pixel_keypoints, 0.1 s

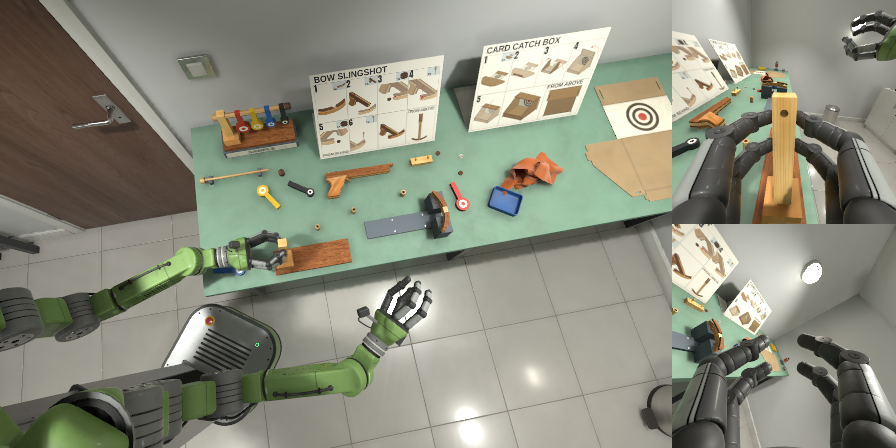R 193 154 886, 61 -78 12, 31 9 -95, 30, tips 18 -23 147, 18 23 146, -18 23 146, -18 -23 147. L -159 71 1073, 98 -14 15, 18 91 -37, 17, tips 18 16 146, 18 -17 146, -18 -17 146, -18 17 146. Base. Camera 2052, 0 -28 -96

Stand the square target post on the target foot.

R549655500573589504585598497i500500500m500500500r500500500 L402550510444545505443534499t500477489i500534481m500533482r500468483 B500500500
